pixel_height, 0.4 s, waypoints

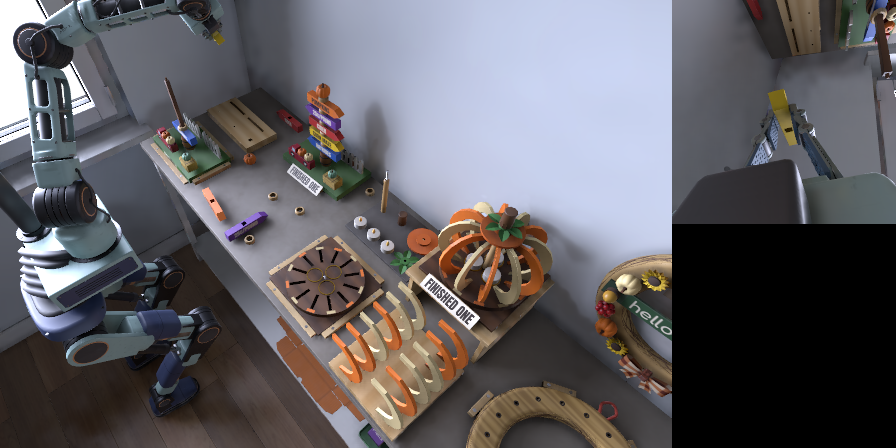R -362 642 1224, -10 70 71, -78 39 -49, 21. Base. Camera 1053, -1 78 62, 100 1 0

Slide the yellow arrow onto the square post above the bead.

R171064351461492516489 B500500500
